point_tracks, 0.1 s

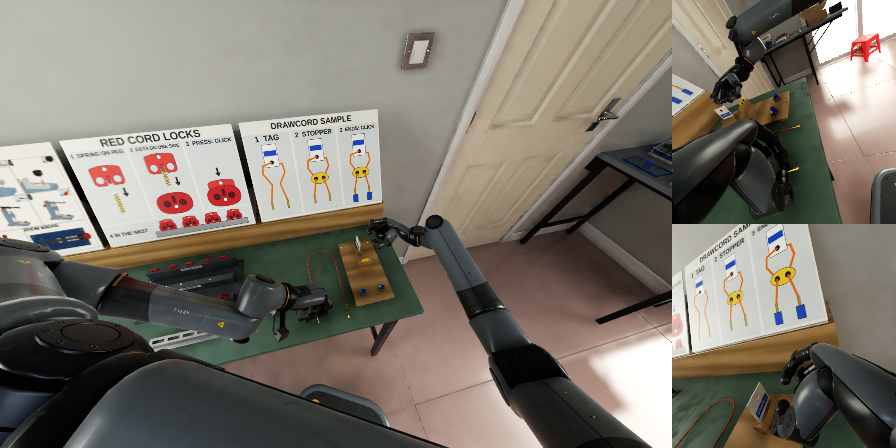R 115 50 758, -82 48 30, -19 -74 65, 9, tips 17 28 108, 26 64 109, 6 44 75, -13 40 66. L -51 258 635, 10 75 65, -82 44 -38, 0, tips 17 -36 107, 24 -50 109, 6 -44 65, -13 -42 58. Base. Head 15 49. Camera 1455, 0 -66 -75
0: (401.5, 220.5, 0.722)
1: (370.4, 241.1, 0.749)
2: (367.9, 234.4, 0.767)
3: (0.017, 0.028, 0.108)
4: (0.026, 0.064, 0.109)
5: (0.006, 0.044, 0.075)
6: (-0.013, 0.040, 0.066)
10: (309.3, 290.4, 0.557)
11: (313.9, 315.9, 0.631)
12: (319.8, 311.7, 0.639)
13: (0.017, -0.036, 0.107)
14: (0.024, -0.050, 0.109)
15: (0.006, -0.044, 0.065)
16: (-0.013, -0.042, 0.058)
base: (0.000, 0.000, 0.000)
head: (0.260, 0.850)

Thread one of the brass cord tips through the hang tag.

0: (401.5, 220.6, 0.722)
1: (370.4, 241.1, 0.749)
2: (367.9, 234.4, 0.768)
4: (0.026, 0.065, 0.109)
5: (0.006, 0.044, 0.074)
10: (310.3, 285.2, 0.559)
11: (316.0, 310.3, 0.635)
12: (321.6, 305.7, 0.643)
13: (0.018, -0.038, 0.106)
14: (0.024, -0.047, 0.107)
15: (0.006, -0.044, 0.068)
16: (-0.013, -0.042, 0.059)
